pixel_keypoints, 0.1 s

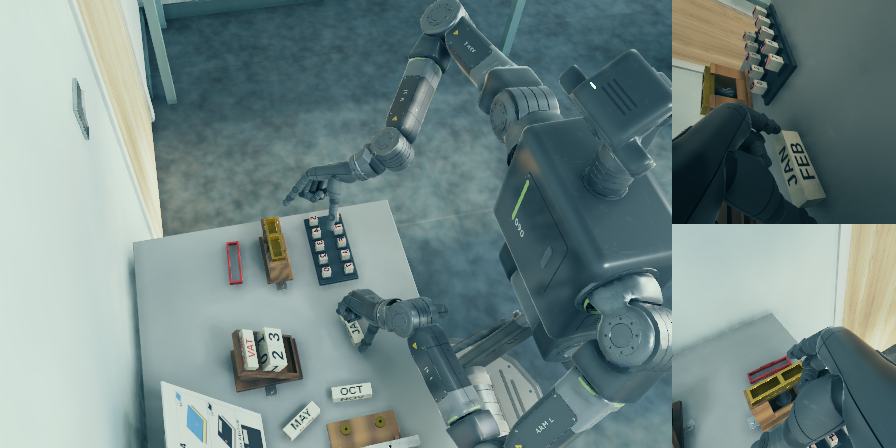R -58 -25 1433, -41 88 24, -84 -46 27, 67, tips 15 -9 124, 15 102 125, 6 43 74, -10 40 66, -22 39 59. L 35 219 1464, -43 64 64, 38 77 -51, 68, tips 15 9 124, 15 -103 124, 7 -43 74, -10 -40 66, -22 -39 60. Base. Camera 1354, 3 -56 -82

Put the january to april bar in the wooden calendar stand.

R494404500490496499454466501t500500500i500501500m500500500r500500499l500500500 L541602500522672503508628497t500487501i500510501m500500500r500500500l501500499 B500500500
